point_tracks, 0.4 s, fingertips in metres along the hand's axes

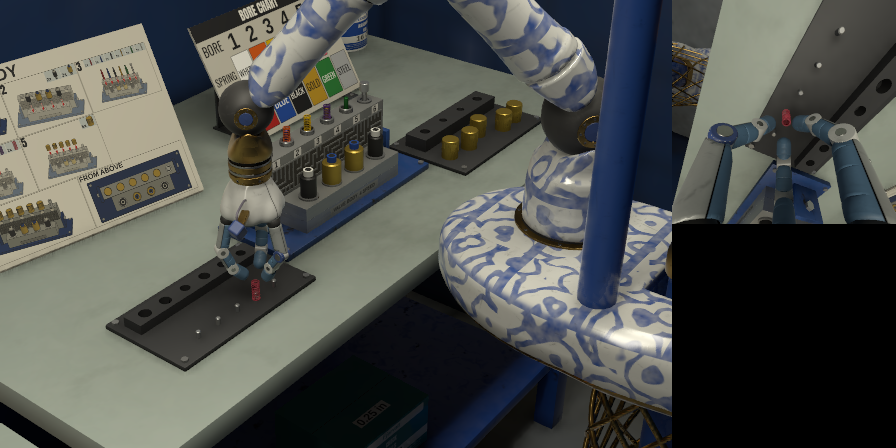R -115 62 1589, 2 86 51, -78 -31 54, 23, tips 0 -20 147, 17 10 147, -17 9 147. Base. Camera 938, -1 -86 -52
0: (250.9, 193.4, 1.527)
1: (266.6, 271.1, 1.577)
2: (244.5, 261.2, 1.601)
3 thumb: (0.000, -0.020, 0.147)
4 index: (0.017, 0.010, 0.147)
5 middle: (-0.017, 0.009, 0.147)
base: (0.000, 0.000, 0.000)

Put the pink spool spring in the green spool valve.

0: (250.3, 202.3, 1.537)
1: (266.0, 279.1, 1.586)
2: (243.9, 269.3, 1.610)
4 index: (0.017, 0.010, 0.146)
5 middle: (-0.017, 0.010, 0.147)
